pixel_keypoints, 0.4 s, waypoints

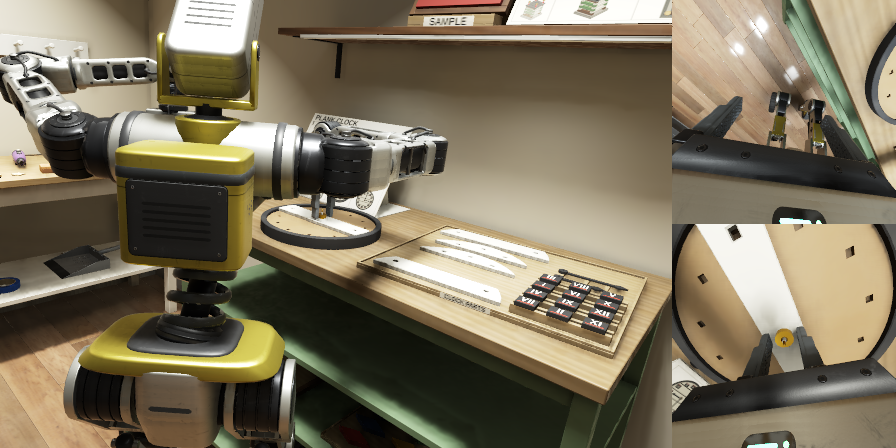R -36 -30 1271, -8 95 29, -80 11 -59, 35. L -375 -142 1114, -8 95 29, 100 8 2, 110. Base. Camera 388, 8 -95 -29

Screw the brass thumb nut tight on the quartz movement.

R489415500489481492482482509 L338329500 B500500500
